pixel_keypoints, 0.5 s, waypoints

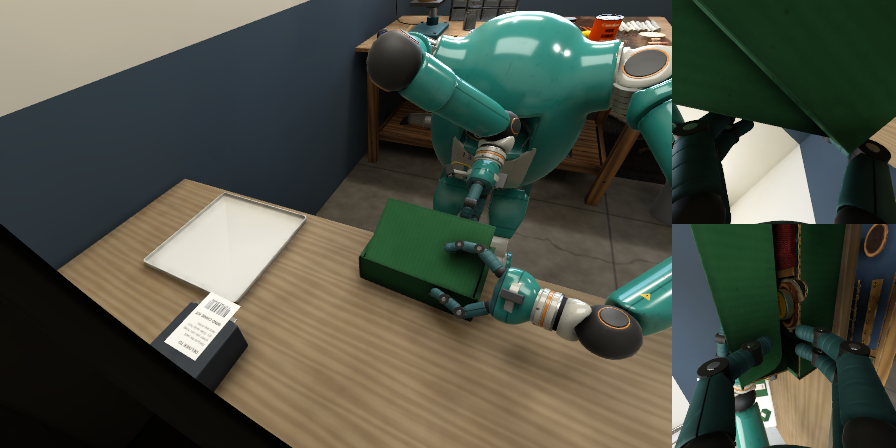R 266 9 672, -38 92 -8, 37 23 90, 23, tips 0 -20 144, 12 20 146, -12 20 146. L 204 88 593, -73 -26 63, -33 94 0, 70, tips 0 44 146, 12 -44 146, -12 -43 147. Base. Camera 576, -8 -73 -67

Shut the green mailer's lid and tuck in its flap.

R644435512623512519625515531t500492502i500503500m500502501 L678609513601605507616542523t500500500i500506500m500500500 B500500500
